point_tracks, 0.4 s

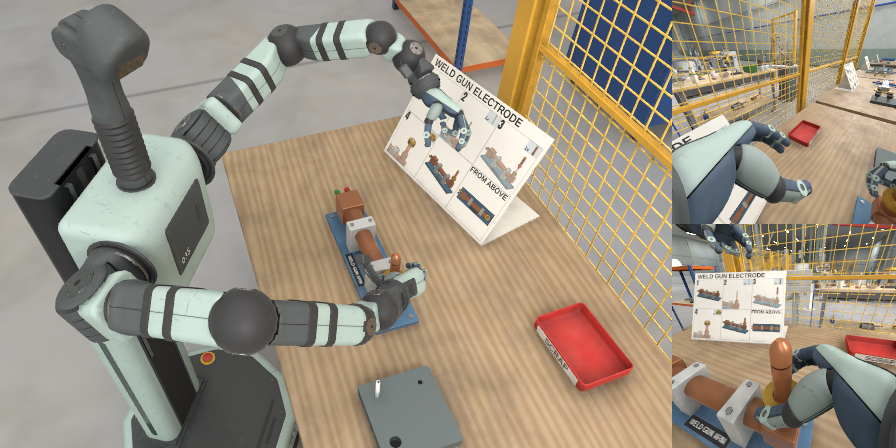R 125 100 1176, -22 -8 97, 96 -22 20, 50, tips 13 6 104, 20 68 105, 5 70 105, -9 34 55. L 223 -167 1190, -14 99 0, -98 -14 15, 49, tips 13 -8 104, 20 -70 106, 5 -71 105, -9 -34 56. Base. Camera 1909, -2 -68 -73
0: (417.2, 282.6, 1.059)
1: (380.1, 276.1, 1.169)
2: (412.2, 267.8, 1.183)
3: (0.013, 0.006, 0.104)
4: (0.020, 0.068, 0.105)
5: (0.005, 0.070, 0.105)
6: (-0.009, 0.034, 0.055)
10: (450.6, 85.1, 1.189)
11: (425.8, 140.6, 1.195)
12: (459.5, 144.5, 1.185)
13: (0.013, -0.008, 0.104)
14: (0.020, -0.070, 0.106)
15: (0.005, -0.071, 0.105)
16: (-0.009, -0.034, 0.056)
base: (0.000, 0.000, 0.000)

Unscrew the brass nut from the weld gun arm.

0: (423.7, 301.0, 1.033)
1: (385.6, 292.4, 1.143)
2: (417.5, 284.1, 1.156)
3: (0.012, 0.009, 0.104)
4: (0.020, 0.071, 0.105)
5: (0.005, 0.071, 0.105)
6: (-0.009, 0.034, 0.056)
10: (452.1, 85.9, 1.192)
11: (427.0, 141.2, 1.197)
12: (461.0, 145.2, 1.187)
16: (-0.008, -0.034, 0.056)
